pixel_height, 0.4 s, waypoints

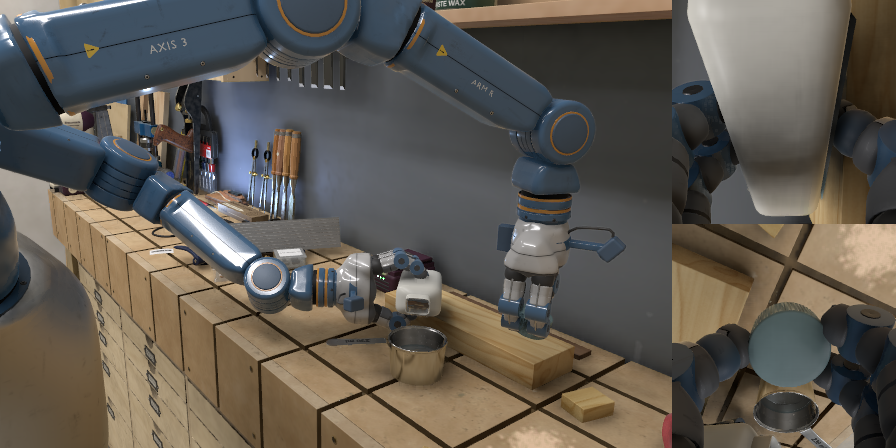R 241 297 679, 0 100 0, -54 0 -84, 32, tips 0 -27 115, 15 28 117, -15 27 117. L 116 343 858, 100 2 -1, -3 99 -15, 37, tips 0 29 115, 16 -30 117, -15 -30 117. Camera 422, 0 27 96, 100 0 0

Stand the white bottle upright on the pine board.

R533309125500500500485t500518491i493481491m506482491 L411281097448500509486t500480490i500519491m499519492
